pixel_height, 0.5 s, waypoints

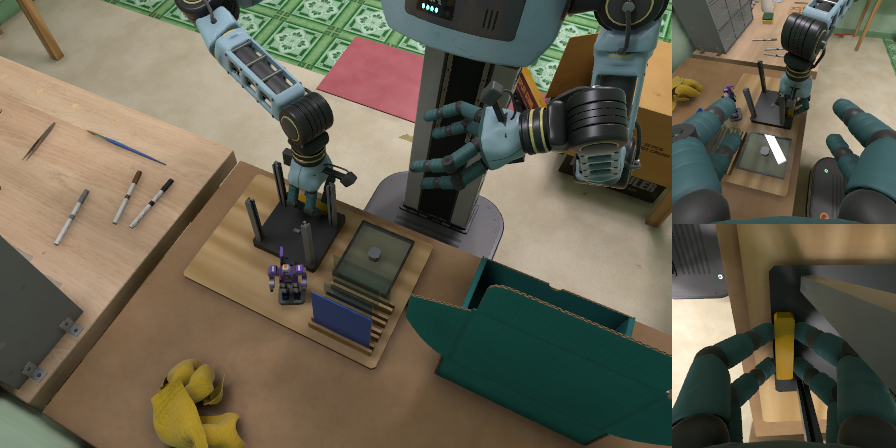R -71 829 588, -2 100 -4, -46 -5 -89, 12, tips 19 -14 130, 19 14 131, -19 14 131, -19 -14 131. L 122 584 507, -85 47 23, 27 0 96, 83, tips 19 50 131, 19 -50 131, -19 -50 131, -19 50 131. Base. Camera 870, -3 84 54, 100 3 0

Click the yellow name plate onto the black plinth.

R312201040500500500516t500492500i500508500m500508500r500492500 L430148286500500500501t500500500i500499500m500499500r500501500 B500500500
